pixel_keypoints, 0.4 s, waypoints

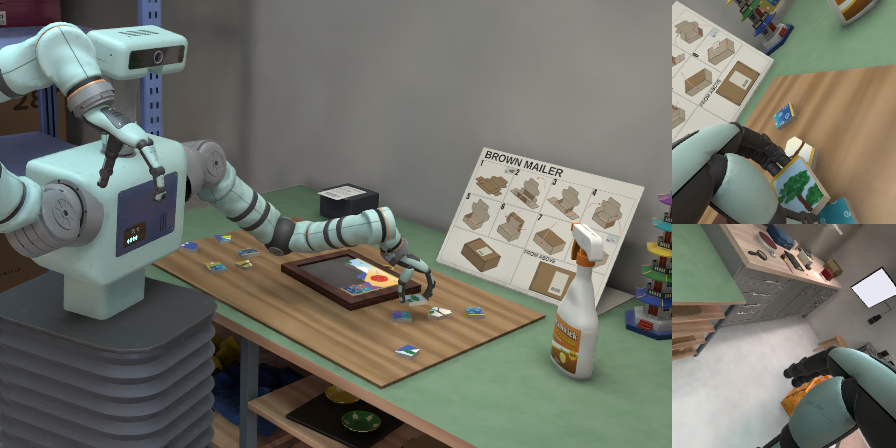R -285 -52 1264, -5 95 32, 90 18 -40, 81, tips 13 -10 103, 18 89 104, 3 90 105. L 180 167 2078, -4 95 32, -93 8 -35, 45, tips 13 -10 105, 18 -67 105, 3 -68 105. Base. Camera 874, 5 -95 -32

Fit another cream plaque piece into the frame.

R294316500 L549500558537573557554568557t501489499i500506499m500506499 B500500500
